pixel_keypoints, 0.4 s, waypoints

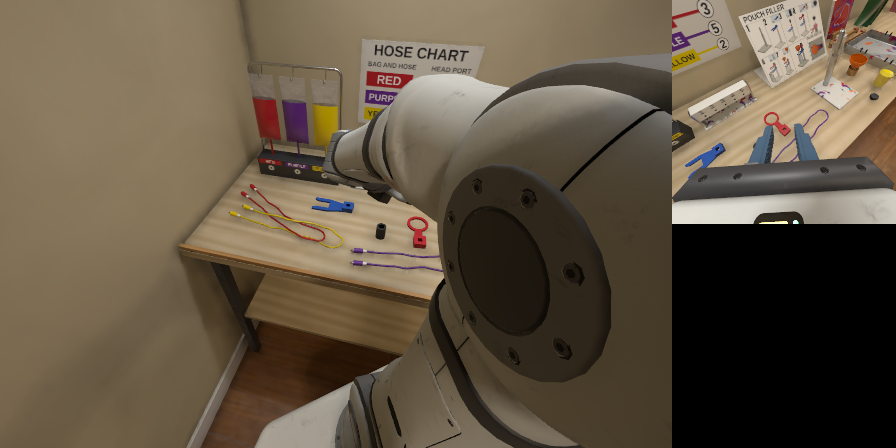R 154 -75 617, 60 9 80, 65 53 -55, 29. Base. Camera 649, 0 -71 -70

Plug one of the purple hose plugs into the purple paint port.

R555453526558458536577464554 B500500500
